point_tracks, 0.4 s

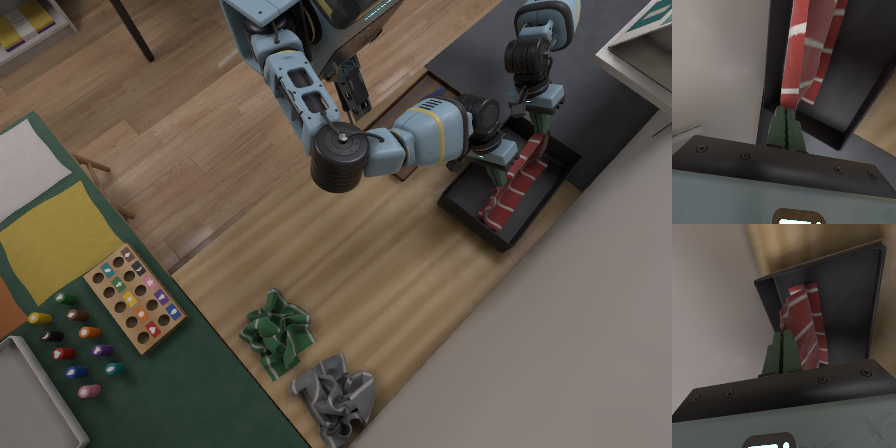R 383 -103 918, 50 57 65, -55 -36 75, 2. L 505 -235 964, 49 58 65, -56 -36 74, 2. Base. Camera 1004, 0 -33 -94
0: (485.3, 142.9, 0.840)
1: (502.4, 180.2, 0.910)
2: (494.3, 177.6, 0.927)
10: (532.2, 88.3, 0.886)
11: (535.8, 126.7, 0.973)
12: (544.2, 128.4, 0.956)
base: (0.000, 0.000, 0.000)

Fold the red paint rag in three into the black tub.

0: (494.0, 134.3, 0.801)
1: (515.7, 174.7, 0.862)
2: (506.5, 172.5, 0.881)
10: (542.7, 77.3, 0.847)
11: (550.3, 119.0, 0.925)
12: (558.5, 120.0, 0.909)
